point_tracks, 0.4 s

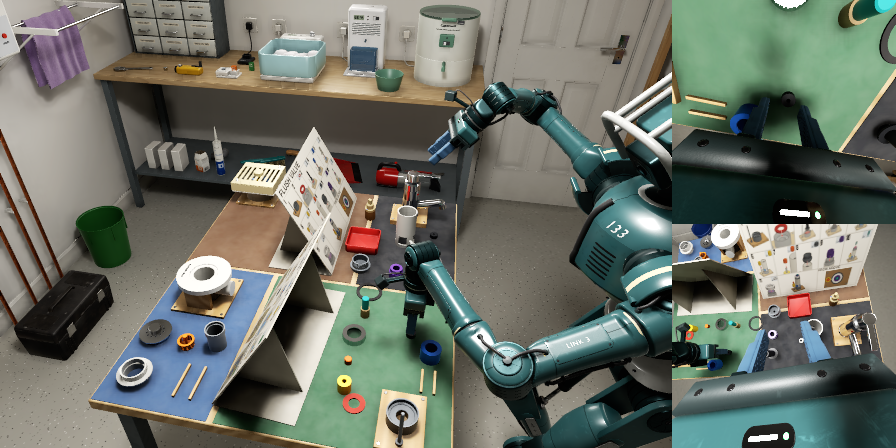R 256 -181 1287, -64 57 50, 11 -58 80, 46. L 184 239 1206, -2 81 59, 19 -58 79, 41. Base. Camera 957, 0 -81 -58
0: (468.9, 122.4, 1.226)
1: (433.7, 159.6, 1.260)
2: (432.4, 147.7, 1.313)
10: (416.2, 284.6, 1.136)
11: (411.2, 311.7, 1.230)
12: (409.4, 329.9, 1.182)
base: (0.000, 0.000, 0.000)

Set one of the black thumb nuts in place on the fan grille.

0: (469.0, 122.3, 1.226)
1: (433.8, 159.6, 1.260)
2: (432.5, 147.7, 1.313)
10: (414.4, 288.9, 1.147)
11: (410.8, 315.7, 1.241)
12: (409.0, 333.8, 1.193)
